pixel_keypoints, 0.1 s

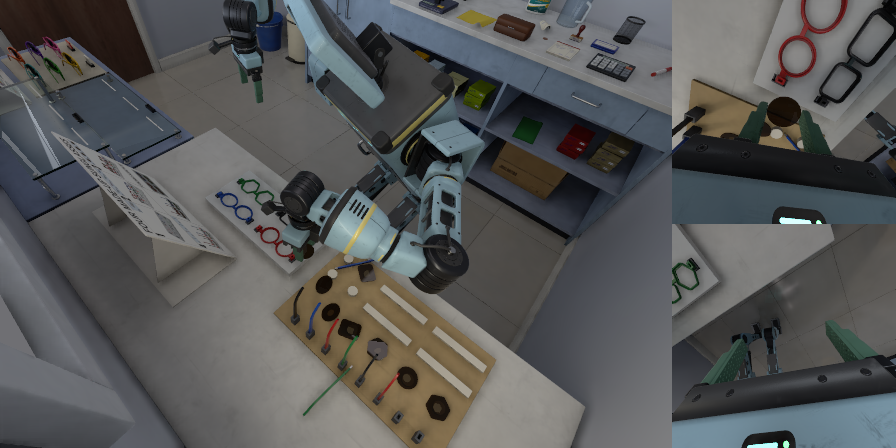R -263 -422 1036, -6 60 80, -52 -70 49, 110. L -78 63 843, -5 60 80, 47 -69 55, 45. Base. Camera 793, 6 -60 -80

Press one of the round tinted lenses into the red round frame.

R409239501424313501407282501 L450477527460510521445531528
